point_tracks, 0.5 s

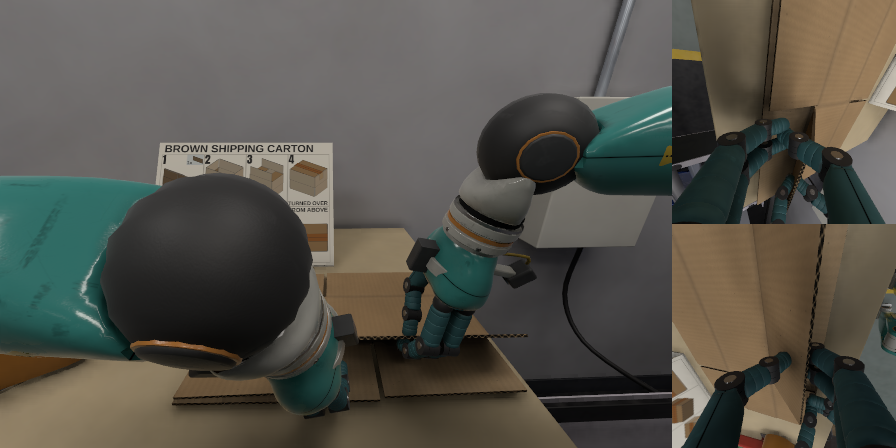R 92 131 324, -23 81 54, 4 57 -82, 0, tips 0 0 142, 12 13 146, -12 16 145. L -7 157 288, 16 60 78, -13 -77 62, 0, tips 0 1 143, 12 -2 145, -12 -2 146. Base. Head 0 20. Camera 298, 0 -94 -34
0: (456.5, 257.5, 0.258)
1: (407.2, 321.7, 0.332)
2: (411.6, 336.2, 0.316)
3: (0.000, 0.000, 0.142)
4: (0.012, 0.013, 0.146)
5: (-0.012, 0.016, 0.145)
10: (298.5, 337.7, 0.194)
11: (327.2, 356.0, 0.294)
12: (329.3, 376.2, 0.282)
13: (0.000, 0.001, 0.143)
14: (0.012, -0.002, 0.145)
15: (-0.012, -0.002, 0.146)
base: (0.000, 0.000, 0.000)
head: (-0.001, 0.350)

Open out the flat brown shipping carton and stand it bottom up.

0: (456.4, 257.8, 0.259)
1: (407.0, 322.2, 0.332)
2: (411.5, 336.8, 0.315)
3: (0.000, 0.014, 0.134)
4: (0.012, -0.006, 0.137)
5: (-0.012, 0.001, 0.139)
10: (322.1, 353.4, 0.220)
11: (341.1, 365.3, 0.320)
12: (343.7, 384.2, 0.308)
13: (0.000, -0.014, 0.134)
14: (0.012, 0.010, 0.139)
15: (-0.012, 0.011, 0.139)
